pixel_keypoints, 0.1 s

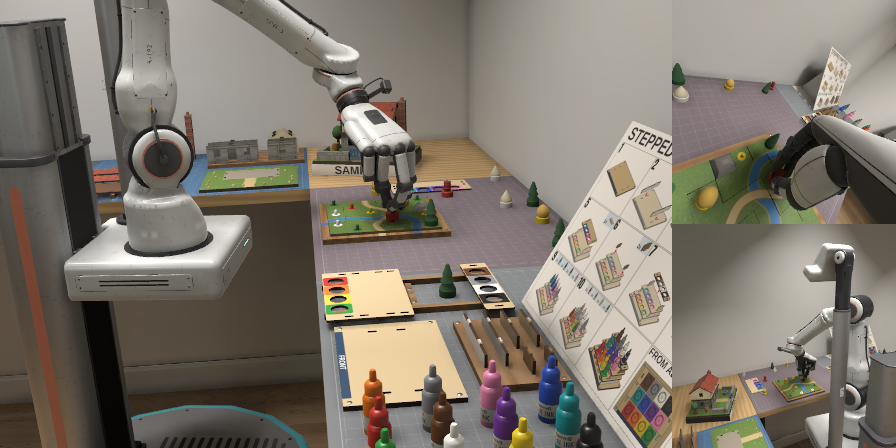R 110 -47 1462, 7 95 30, 56 21 -80, 6, tips 22 52 176, 33 78 178, 9 80 177, -14 60 79, -31 59 72. Base. Camera 464, -5 -95 -30

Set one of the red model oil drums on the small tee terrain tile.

R552377501551465499558468502t501509497i499495498m500495498r500500500l501500501 B500500500
